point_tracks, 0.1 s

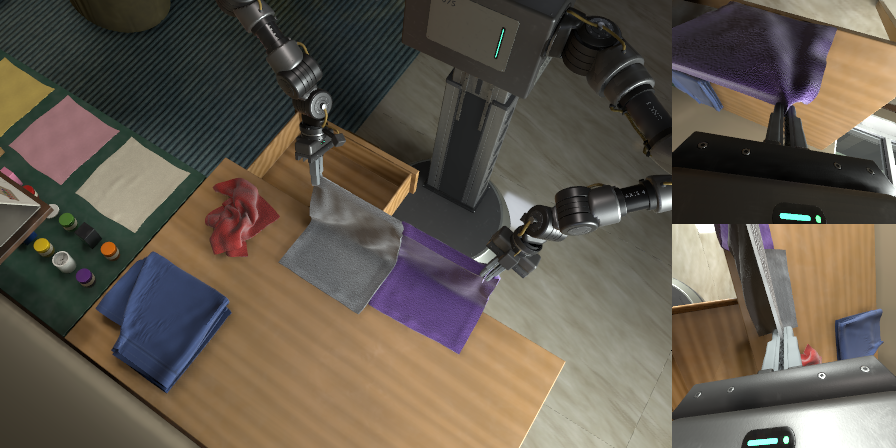R -49 -115 1642, 4 84 53, -51 48 -72, 3. L 356 116 1514, -45 56 69, 74 67 -6, 4. Base. Camera 2482, -3 -45 -89
0: (313.3, 134.5, 1.578)
1: (318.3, 175.9, 1.650)
2: (313.6, 179.7, 1.633)
10: (519.8, 244.9, 1.431)
11: (490.4, 275.9, 1.514)
12: (482.6, 269.1, 1.515)
base: (0.000, 0.000, 0.000)

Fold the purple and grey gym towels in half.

0: (313.9, 135.1, 1.596)
1: (321.5, 174.1, 1.673)
2: (317.4, 178.0, 1.660)
10: (521.5, 245.8, 1.449)
11: (493.2, 273.3, 1.539)
12: (485.9, 266.9, 1.539)
